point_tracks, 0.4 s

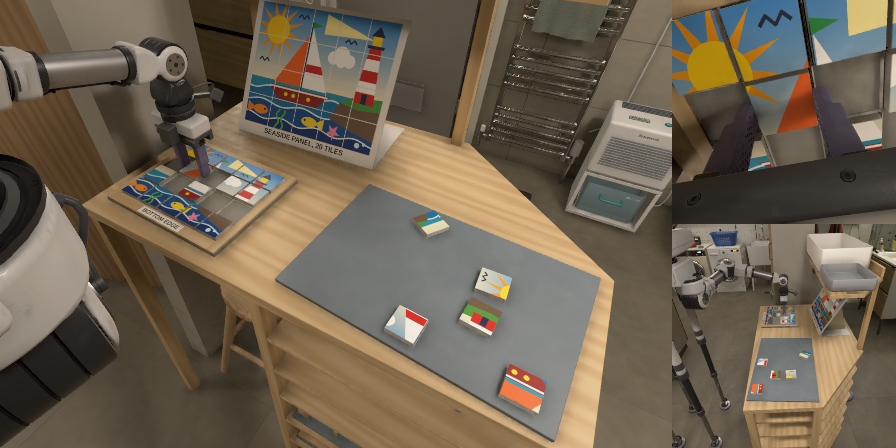R -298 -123 869, 1 72 70, 84 37 -39, 47. Base. Camera 539, -1 -72 -69
0: (178.0, 113.2, 0.785)
1: (182.4, 159.8, 0.882)
2: (205.1, 169.8, 0.856)
base: (0.000, 0.000, 0.000)

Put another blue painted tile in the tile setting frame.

0: (178.1, 113.6, 0.786)
1: (180.0, 159.1, 0.886)
2: (207.8, 171.3, 0.853)
